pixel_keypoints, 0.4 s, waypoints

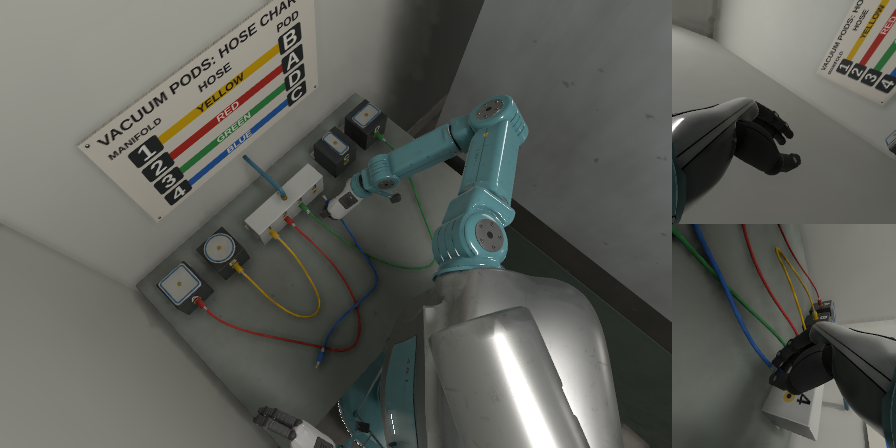R -11 -48 1221, -32 -4 95, -70 69 -21, 9, tips 16 33 124, 24 56 126, 7 58 126. L -130 371 832, -88 -13 46, 29 63 72, 25, tips 15 -26 124, 24 -67 126, 6 -67 125. Base. Camera 1181, 1 -35 -94

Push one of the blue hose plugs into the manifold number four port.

R508470505496466504490474506t501514496i498494498m499494497 L485825500t500500500i500499500m500500500 B500500500
